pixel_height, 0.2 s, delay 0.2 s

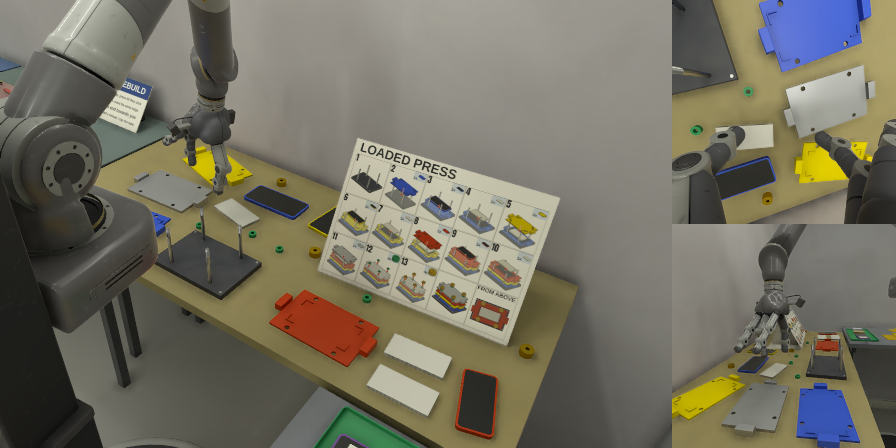R -270 681 1137, -16 98 7, -66 -16 74, 95, tips 0 -65 177, 30 125 157, 0 53 178, -30 125 157. Base. Camera 794, 4 58 81, 100 -7 0

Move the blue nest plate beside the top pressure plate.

R191177105493532497470t500514500i500500500m500482500r500500500 B500500500
